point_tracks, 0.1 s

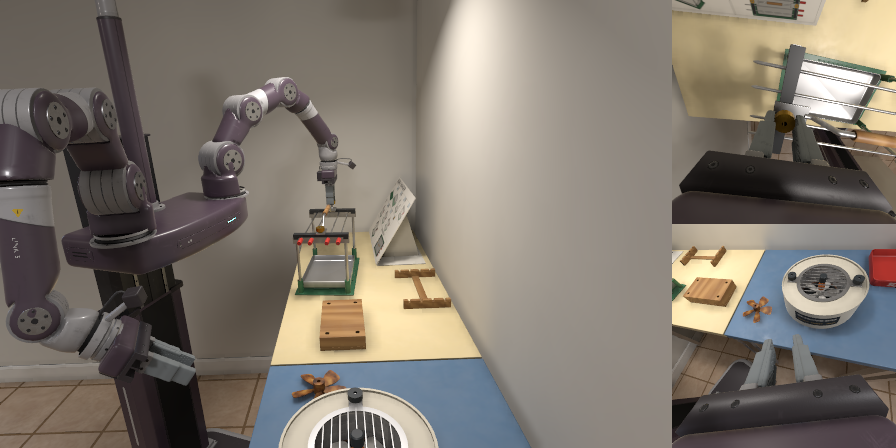R -250 238 659, 75 50 44, 35 26 -90, 26. L -20 -92 1548, 5 95 30, -11 31 -95, 27. Base. Camera 631, -5 -95 -30
0: (111.3, 340.6, 0.607)
1: (183.4, 359.3, 0.680)
2: (183.7, 375.7, 0.639)
10: (328.1, 168.4, 1.512)
11: (329.0, 200.7, 1.526)
12: (330.5, 197.7, 1.570)
base: (0.000, 0.000, 0.000)

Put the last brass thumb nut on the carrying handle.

0: (111.3, 340.7, 0.607)
1: (183.4, 359.4, 0.680)
2: (183.7, 375.9, 0.639)
10: (328.1, 169.5, 1.513)
11: (329.4, 200.9, 1.539)
12: (330.0, 199.6, 1.558)
